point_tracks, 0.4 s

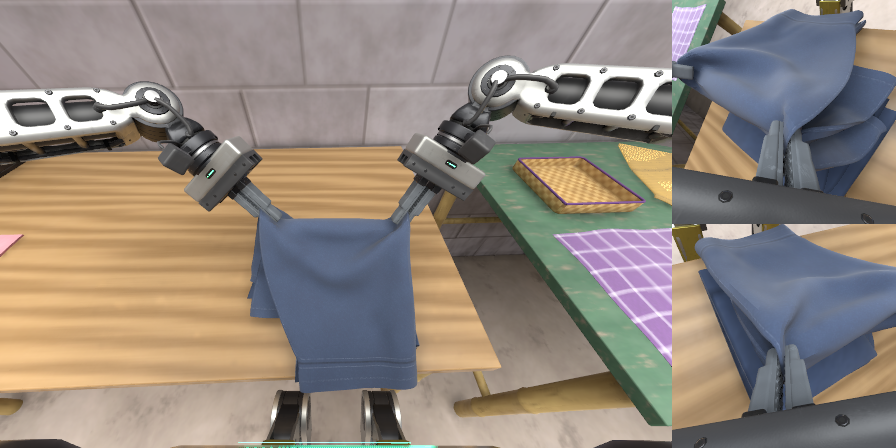R 111 -11 377, -47 78 40, -88 -42 -21, 5. L -109 -13 379, 67 67 33, -75 59 32, 4. Base. Head 0 48. Camera 1235, 0 -67 -74
0: (449.1, 151.7, 0.329)
1: (406.7, 219.8, 0.380)
2: (394.6, 213.4, 0.375)
10: (210.2, 161.8, 0.339)
11: (265.9, 219.8, 0.383)
12: (275.3, 211.3, 0.375)
base: (0.000, 0.000, 0.000)
head: (0.001, 0.839)

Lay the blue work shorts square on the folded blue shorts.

0: (433.1, 155.0, 0.384)
1: (398.6, 216.1, 0.422)
2: (389.7, 211.3, 0.419)
10: (226.7, 164.0, 0.391)
11: (273.4, 216.4, 0.425)
12: (280.6, 209.7, 0.420)
